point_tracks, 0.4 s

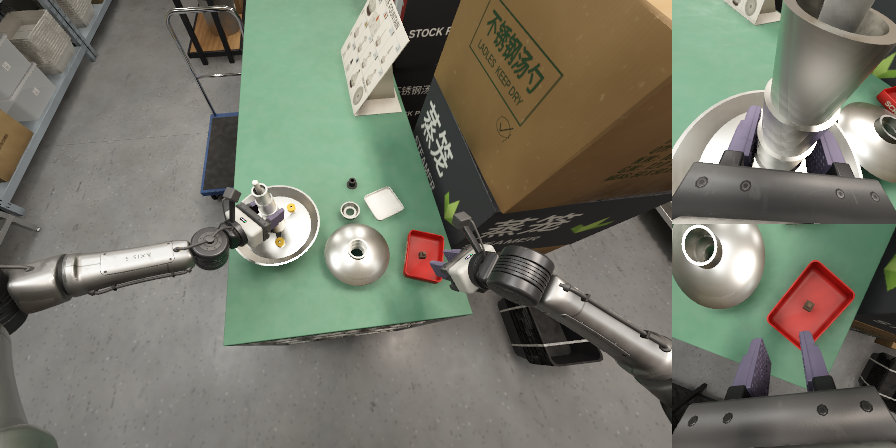R 245 88 572, -28 4 96, 81 -53 25, 33. L -165 -37 647, 59 -52 61, 78 56 -27, 47. Base. Camera 716, 0 -43 -90
0: (489.5, 269.7, 0.457)
1: (435.2, 269.1, 0.565)
2: (451.8, 255.5, 0.579)
10: (230.9, 234.4, 0.574)
11: (280.0, 215.8, 0.638)
12: (261.4, 201.4, 0.657)
base: (0.000, 0.000, 0.000)

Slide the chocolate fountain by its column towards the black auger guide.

10: (229.4, 232.6, 0.566)
11: (277.9, 212.8, 0.632)
12: (261.9, 200.5, 0.647)
